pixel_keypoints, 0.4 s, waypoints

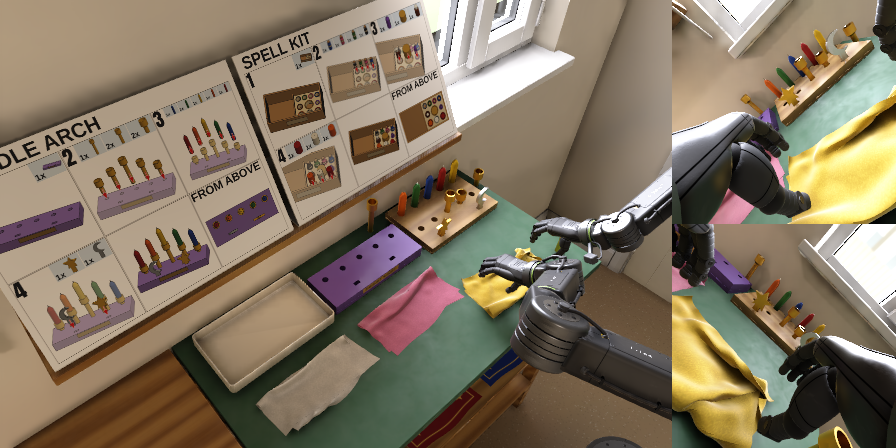R 517 57 1367, -18 56 81, -68 -66 31, 50, tips 13 8 105, 18 70 105, 3 71 105, -10 71 102, -23 73 91. L 384 131 1298, -16 54 83, 63 70 -34, 50, tips 12 -8 105, 18 -71 105, 4 -71 105, -11 -71 102, -23 -73 92. Base. Camera 1091, 0 -70 -72

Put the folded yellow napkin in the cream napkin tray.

R728497498721556491700533497t500501500i500498500m500499500r500499500l500498500 L680551496676610488654583493t500499500i500502500m500502500r500501500l500502500 B500500500
